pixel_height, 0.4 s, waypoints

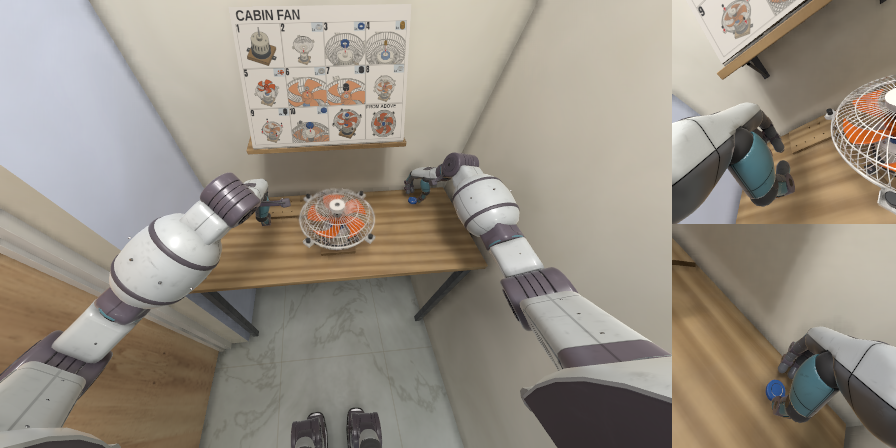R 346 684 715, 0 100 0, -43 0 90, 42, tips 22 27 153, 33 90 154, 9 90 154. L -213 517 458, -2 99 14, 22 14 -97, 7, tips 24 -39 133, 26 -78 135, 9 -55 93. Base. Head -5 51. Camera 732, 0 78 63, 100 0 0

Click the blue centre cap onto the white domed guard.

R414194043500500500502t500497500i500501500m500501500 L266212214500500500501t500500500i500500501m500500500 B500500500 E504500
